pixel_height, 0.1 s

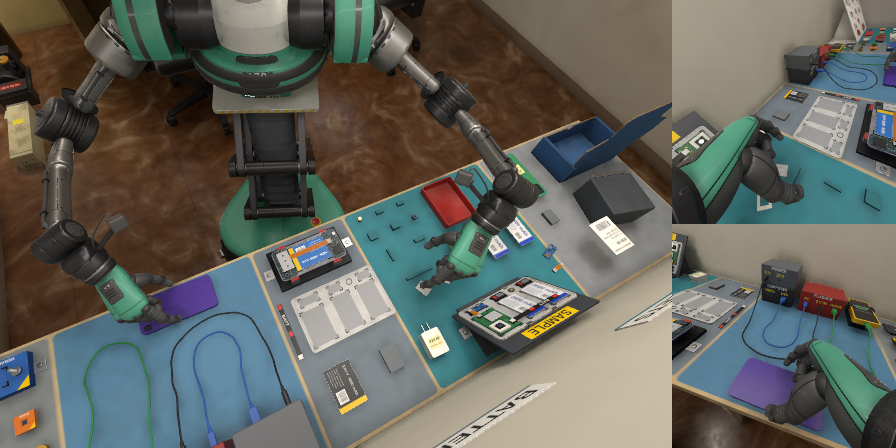R -295 721 203, 42 88 19, 43 -1 -90, 44, tips 15 7 125, 15 88 125, 6 44 74, -10 40 66, -21 39 59. L 232 664 271, -44 89 9, 23 2 97, 52, tips 15 -1 124, 15 -92 125, 6 -44 74, -10 -40 66, -21 -39 59. Base. Camera 754, 5 88 48, 100 -6 0

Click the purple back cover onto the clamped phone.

R172300027500500500501t500500500i500500500m500500500r500501499l500500499 L427263091t500500500i500499500m500500500r500500499l500500500 B500500500
